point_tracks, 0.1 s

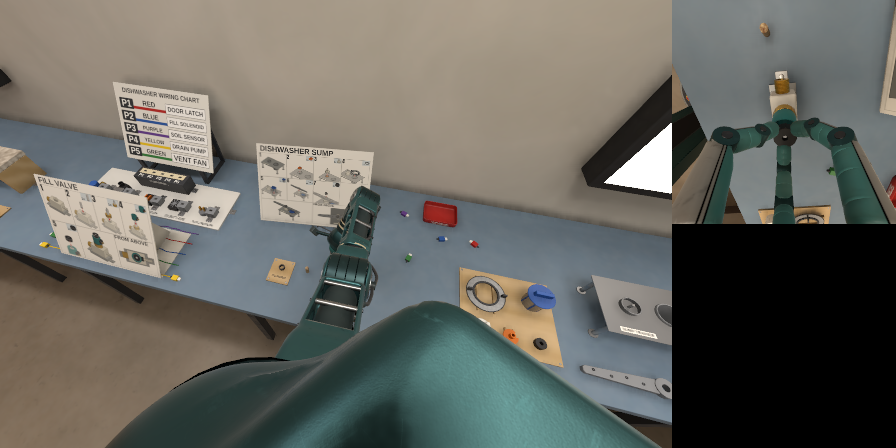R 25 113 873, 2 58 81, 76 -54 37, 19, tips 0 -16 151, 15 9 151, -17 10 151. Base. Head -49 54. Camera 1716, 0 -58 -81
0: (343.2, 238.5, 0.775)
1: (338.3, 262.2, 0.866)
2: (347.4, 255.0, 0.880)
3: (0.000, -0.016, 0.151)
4: (0.015, 0.009, 0.151)
5: (-0.017, 0.010, 0.151)
base: (0.000, 0.000, 0.000)
head: (-0.849, 0.951)

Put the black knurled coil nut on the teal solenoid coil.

0: (343.3, 237.9, 0.777)
1: (336.9, 259.3, 0.872)
2: (348.8, 256.8, 0.877)
3: (-0.001, 0.010, 0.135)
4: (-0.020, -0.007, 0.125)
5: (0.020, -0.011, 0.120)
